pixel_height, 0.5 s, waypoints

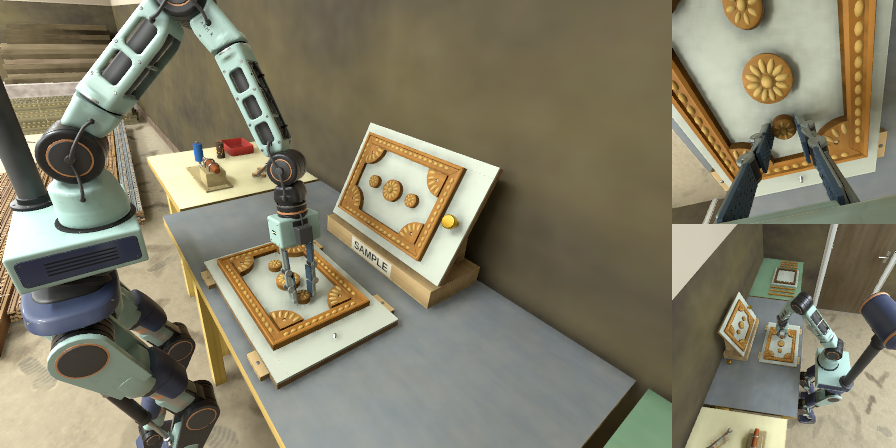R -57 530 627, 11 98 -18, 83 1 56, 34. Base. Camera 558, 2 49 87, 100 -4 0

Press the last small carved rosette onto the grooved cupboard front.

R301292018499501500491 B500500500
